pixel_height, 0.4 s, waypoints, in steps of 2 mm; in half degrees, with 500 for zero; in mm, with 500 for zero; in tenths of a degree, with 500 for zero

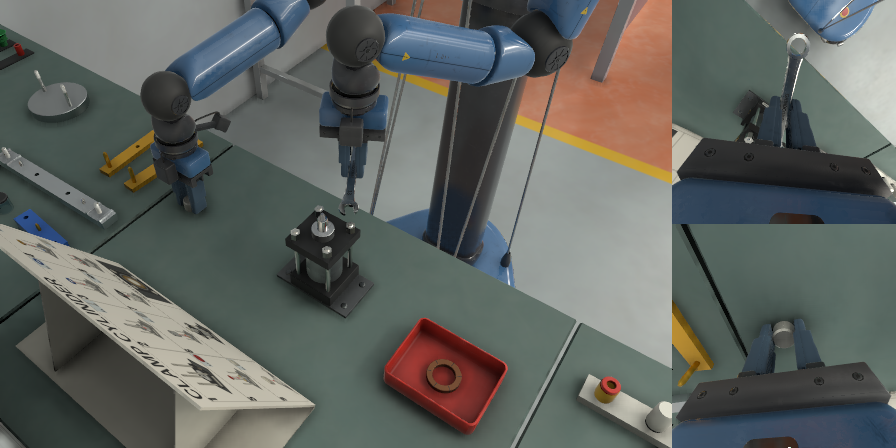R -271 735 727, -2 100 -3, 81 0 -59, 27. L 21 600 666, 0 100 0, 99 0 -12, 13. Base. Camera 1599, -1 74 67, 100 1 0

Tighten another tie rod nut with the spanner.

R190200432500500500473 L352171495500500500488 B500500500
